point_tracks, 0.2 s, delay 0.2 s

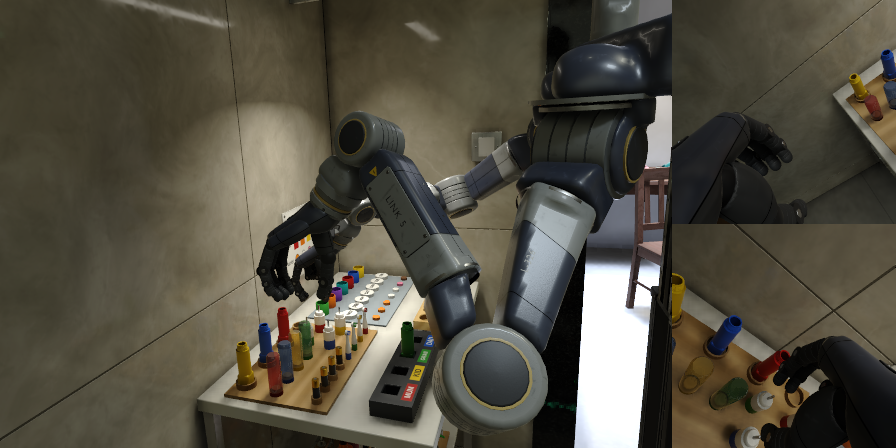R -49 162 1082, 8 97 23, -92 -2 39, 39, tips 15 20 125, 24 73 125, 7 74 126, -10 41 66, -21 39 59. L -46 94 687, 6 97 23, 93 3 -36, 39, tips 15 -20 124, 21 -74 125, 4 -74 125, -12 -75 122, -27 -76 109. Base. Camera 545, -6 -97 -23
0: (308.7, 243.7, 1.053)
1: (325.3, 295.2, 1.070)
2: (302.0, 293.2, 1.093)
3: (0.015, 0.020, 0.125)
4: (0.024, 0.073, 0.125)
5: (0.007, 0.074, 0.126)
6: (-0.010, 0.041, 0.066)
7: (-0.021, 0.039, 0.059)
10: (296.5, 206.8, 0.660)
11: (321.7, 289.6, 0.677)
12: (284.8, 286.5, 0.698)
13: (0.015, -0.020, 0.124)
14: (0.021, -0.074, 0.125)
15: (0.004, -0.074, 0.125)
16: (-0.012, -0.075, 0.122)
17: (-0.027, -0.076, 0.109)
base: (0.000, 0.000, 0.000)

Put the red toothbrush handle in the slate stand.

0: (277.4, 249.5, 1.093)
1: (293.4, 299.3, 1.109)
2: (271.3, 297.3, 1.131)
5: (0.007, 0.074, 0.125)
7: (-0.021, 0.040, 0.059)
10: (296.3, 207.0, 0.660)
11: (321.7, 289.7, 0.677)
12: (284.6, 286.6, 0.698)
17: (-0.027, -0.077, 0.110)
